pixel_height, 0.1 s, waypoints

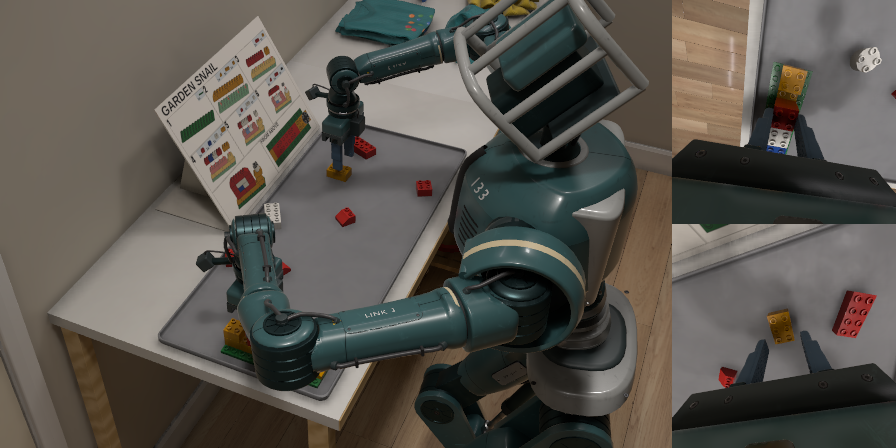R 10 1132 1538, 1 100 0, 45 0 89, 46. L -141 1112 1026, -2 100 -1, 43 1 91, 30. Base. Camera 1188, 0 65 76, 100 1 0

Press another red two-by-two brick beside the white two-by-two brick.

R342157056500500500500 L257323078500498499488 B500500500
